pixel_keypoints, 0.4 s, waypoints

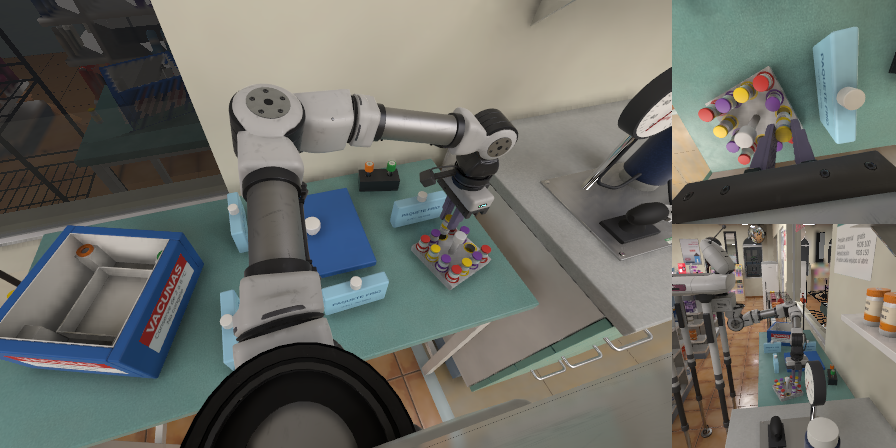R 257 -10 665, 0 62 78, -30 -75 59, 20. Base. Head -16 52. Camera 598, 0 -62 -79

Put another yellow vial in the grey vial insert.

R628439512613504514606488507 B500500500
